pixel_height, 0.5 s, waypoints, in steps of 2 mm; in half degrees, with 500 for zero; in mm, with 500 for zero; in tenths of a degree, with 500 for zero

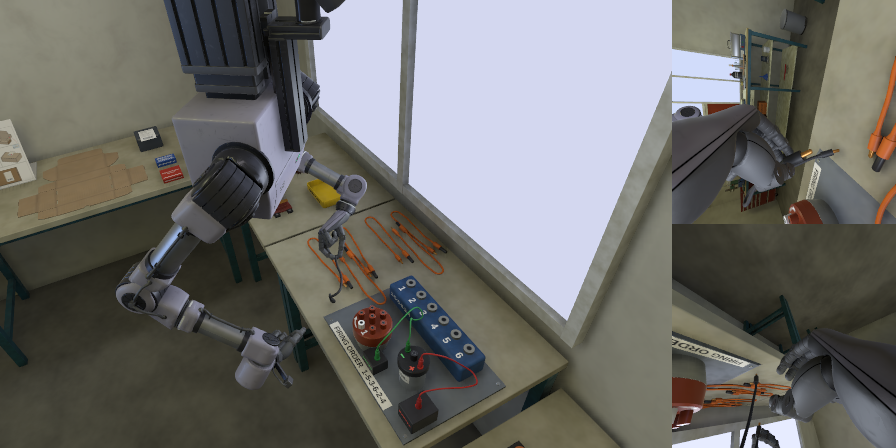R -167 1061 797, 63 3 78, -43 85 32, 29, tips 15 24 124, 22 69 125, 5 69 125, -11 40 66, -27 38 59. L -59 1000 1052, 18 73 -66, 98 -5 20, 8, tips 14 -35 124, 21 -58 126, 5 -58 124, -12 -43 56, -28 -41 51. Base. Camera 1983, -4 64 77, 100 6 0

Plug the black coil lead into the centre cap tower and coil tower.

R294322468553515533499t500500500i500500500m500500500r500500500l500500499 L329256505486497499492t503480493i499514495m500507497r500500500l500500500 B500500500
